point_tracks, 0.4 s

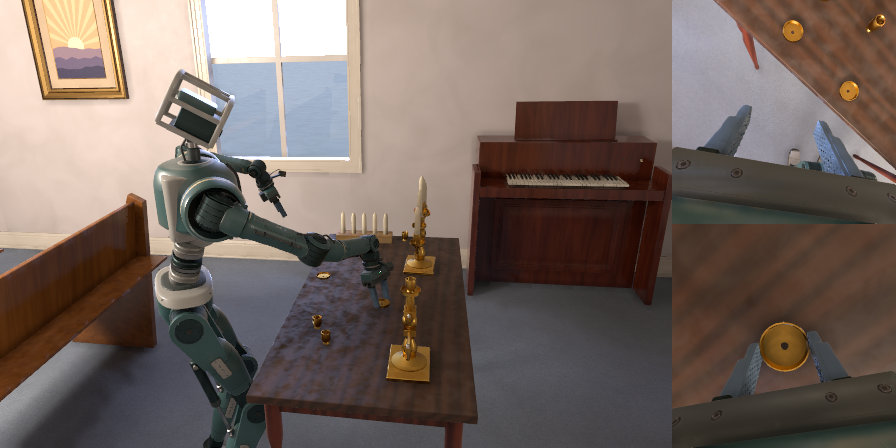R 160 268 1856, 24 96 17, -61 29 -74, 54. L -227 -53 2194, 42 80 43, 33 31 -89, 73. Base. Camera 930, -3 -94 -34
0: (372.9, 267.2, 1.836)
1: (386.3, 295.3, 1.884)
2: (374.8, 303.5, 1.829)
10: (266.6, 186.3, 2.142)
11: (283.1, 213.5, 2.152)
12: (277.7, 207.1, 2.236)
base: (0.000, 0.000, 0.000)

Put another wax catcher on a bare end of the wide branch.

0: (369.5, 267.5, 1.745)
1: (382.4, 297.5, 1.791)
2: (372.5, 305.1, 1.742)
10: (266.5, 186.3, 2.142)
11: (283.1, 213.5, 2.152)
12: (277.7, 207.1, 2.235)
